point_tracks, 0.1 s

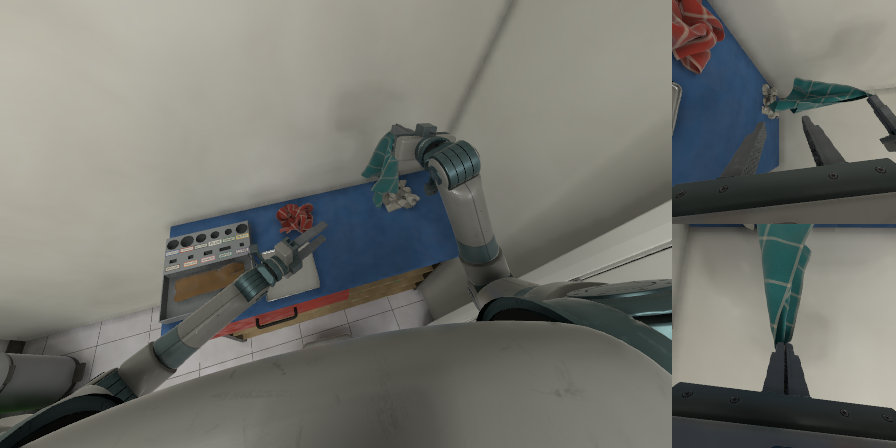R 167 -256 648, -20 -57 80, -98 11 -17, 2. L -45 28 759, 67 -51 54, 11 -65 -75, 59. Base. Head -12 58. Camera 1610, 0 -53 -85
0: (417.1, 142.3, 0.553)
1: (399.8, 129.1, 0.650)
2: (392.3, 129.4, 0.647)
10: (292.0, 253.6, 0.695)
11: (321.6, 223.7, 0.729)
12: (320.0, 239.1, 0.789)
base: (0.000, 0.000, 0.000)
head: (-0.210, 1.014)

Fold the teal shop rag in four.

0: (416.9, 142.3, 0.553)
1: (399.8, 129.0, 0.651)
2: (392.2, 129.4, 0.647)
10: (296.1, 245.0, 0.699)
11: (325.4, 216.7, 0.741)
12: (325.1, 235.1, 0.793)
